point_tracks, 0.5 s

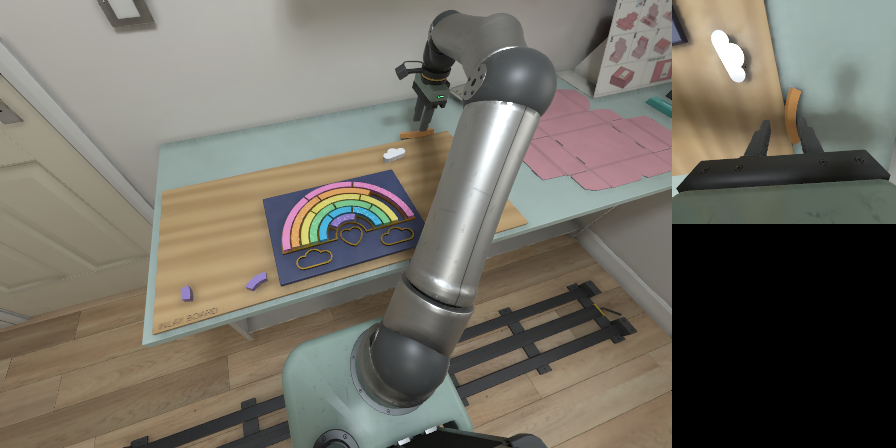R 244 -295 775, 0 58 82, -21 -80 56, 38. Base. Head -17 55. Camera 1333, 0 -57 -82
0: (431.9, 78.6, 0.676)
1: (423.5, 126.9, 0.758)
2: (415.7, 115.0, 0.791)
base: (0.000, 0.000, 0.000)
head: (-0.300, 0.963)

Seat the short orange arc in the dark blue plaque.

0: (432.4, 78.0, 0.682)
1: (424.0, 125.8, 0.764)
2: (416.5, 114.0, 0.797)
head: (-0.302, 0.963)
